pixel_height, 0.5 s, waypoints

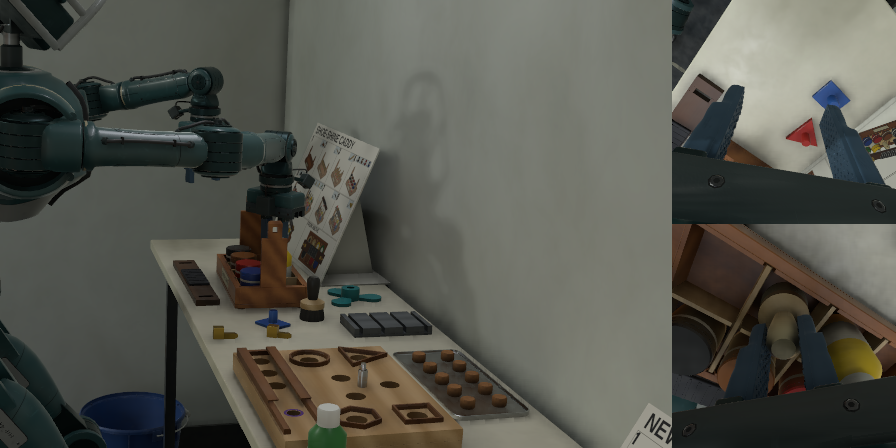R -99 499 2080, 0 100 0, 85 0 -52, 22. L -274 399 2330, -1 100 0, 71 0 70, 61. Base. Camera 574, 1 21 98, 100 -5 0

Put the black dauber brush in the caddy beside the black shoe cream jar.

R273246081500500500514 L202175175 B500500500
